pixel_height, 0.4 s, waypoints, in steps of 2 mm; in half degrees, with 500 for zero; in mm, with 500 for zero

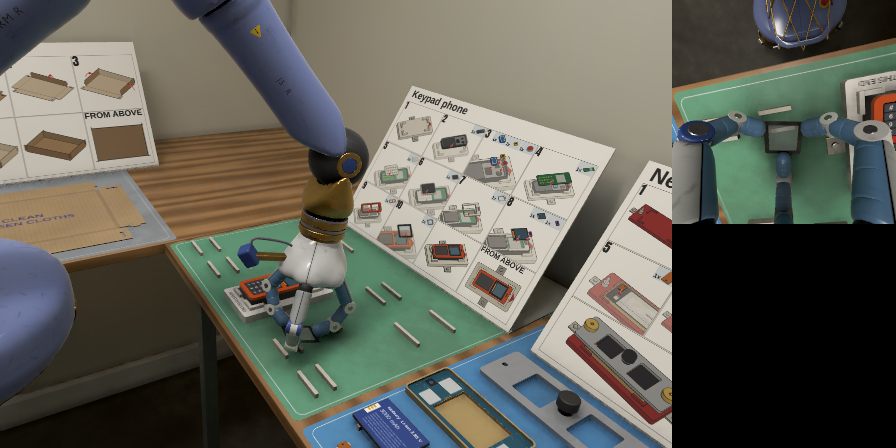R -20 461 594, -15 98 -12, 15 15 98, 42, tips 0 -30 132, 25 14 133, -25 14 132. Camera 1293, 3 44 90, 100 -7 0

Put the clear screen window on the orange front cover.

R300320427500500500485t500503499i496498498m505498498
